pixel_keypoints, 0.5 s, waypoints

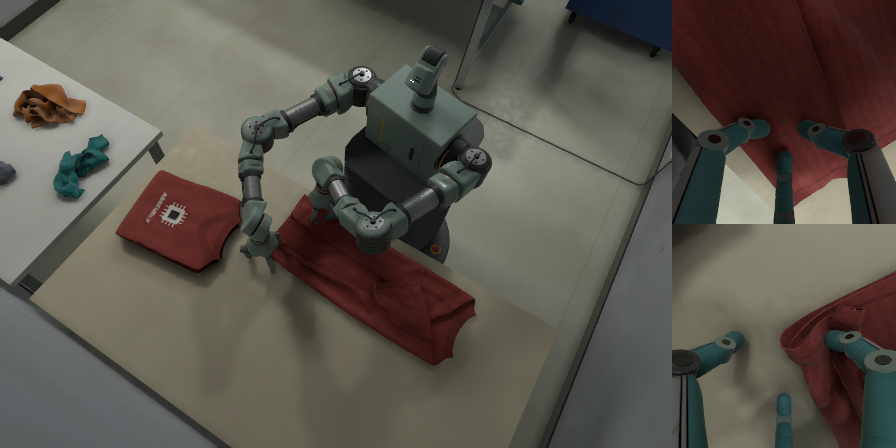R -228 105 1603, -1 44 90, 100 5 -1, 92, tips 0 -54 147, 47 27 147, -47 27 147. L -52 -28 1671, -11 57 81, -53 66 -54, 35, tips 0 25 146, 22 -13 147, -22 -12 147. Base. Camera 1506, 2 -44 -90

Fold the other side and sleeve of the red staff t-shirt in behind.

R424527497413547498444549498t500499500i498497500m500500500 L487454501478496499489477502t500501501i502499501m499498501 B500500500
